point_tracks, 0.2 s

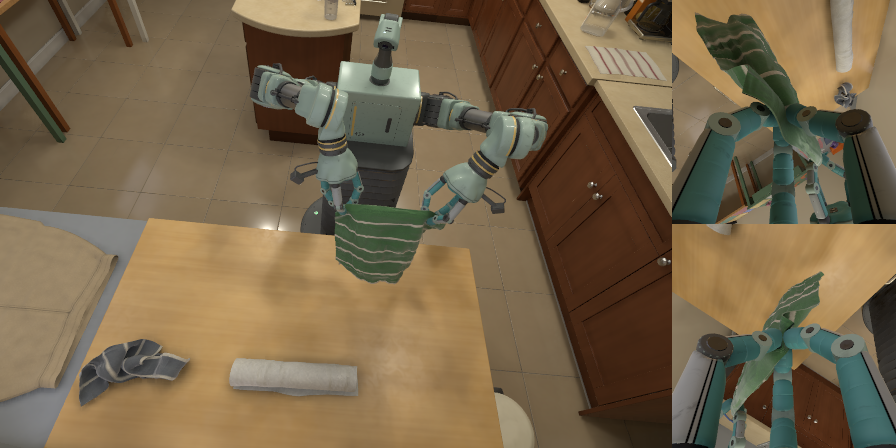R 17 -37 833, 14 78 61, 12 -63 77, 2, tips 0 -9 143, 8 3 142, -9 4 143. L 219 -15 835, -53 66 53, 7 66 -75, 0, tips 0 10 144, 5 -3 143, -5 -4 143. Base. Camera 1848, 7 -57 -82
0: (334.6, 161.1, 0.759)
1: (341.7, 209.8, 0.824)
2: (342.7, 204.2, 0.841)
3: (0.000, -0.009, 0.143)
4: (0.008, 0.003, 0.142)
5: (-0.009, 0.004, 0.143)
10: (466.9, 179.2, 0.772)
11: (430.5, 219.4, 0.828)
12: (428.2, 213.9, 0.843)
13: (0.000, 0.010, 0.144)
14: (0.005, -0.003, 0.143)
15: (-0.005, -0.004, 0.143)
base: (0.000, 0.000, 0.000)

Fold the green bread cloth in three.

0: (339.8, 150.7, 0.782)
1: (346.4, 199.3, 0.846)
2: (347.6, 191.4, 0.870)
3: (0.000, 0.009, 0.132)
4: (-0.014, -0.008, 0.126)
5: (0.015, -0.009, 0.125)
10: (469.2, 168.3, 0.795)
11: (434.3, 209.6, 0.848)
12: (430.4, 200.0, 0.874)
13: (0.000, -0.008, 0.133)
14: (-0.017, 0.010, 0.125)
15: (0.017, 0.010, 0.124)
